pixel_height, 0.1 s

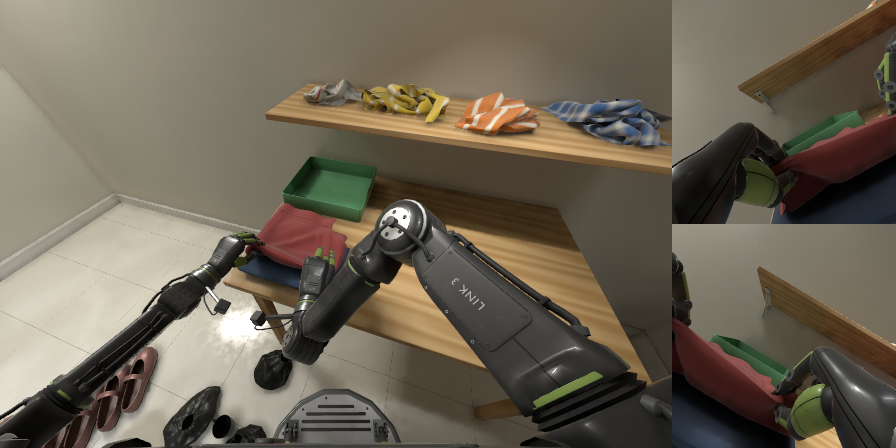R -59 524 354, 2 66 75, 16 -75 65, 6, tips 12 36 122, 22 49 125, 4 66 124, -12 47 120, -28 89 109. L -227 523 406, 42 65 64, -23 75 -62, 0, tips 21 -43 122, 21 -60 127, 4 -55 125, -12 -57 120, -28 -51 110. Base. Head 0 46. Camera 607, 0 72 70, 100 0 0

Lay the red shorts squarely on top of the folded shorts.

R315265071501500500494t504510497i498489495m500500500l500499500 L259250072502499499500t499472485i499526489m501510495r500500500 B500500500
